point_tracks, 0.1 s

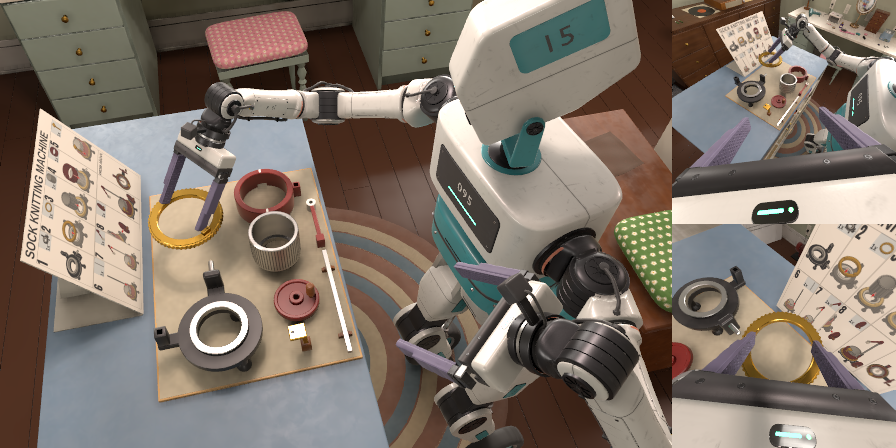R -330 -27 1292, -40 85 33, -76 -51 39, 105. L 140 117 827, -47 -8 88, 62 -73 27, 128. Base. Camera 1161, -2 -61 -79
0: (200.7, 161.0, 1.253)
1: (202.0, 225.2, 1.267)
2: (163.6, 196.1, 1.317)
10: (497.7, 327.8, 0.722)
11: (466.1, 267.4, 0.847)
12: (404.3, 350.1, 0.807)
base: (0.000, 0.000, 0.000)

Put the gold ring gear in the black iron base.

0: (207.1, 174.7, 1.220)
1: (205.6, 241.7, 1.232)
2: (167.5, 206.1, 1.291)
10: (498.6, 328.1, 0.722)
11: (466.8, 267.6, 0.847)
12: (405.0, 350.4, 0.807)
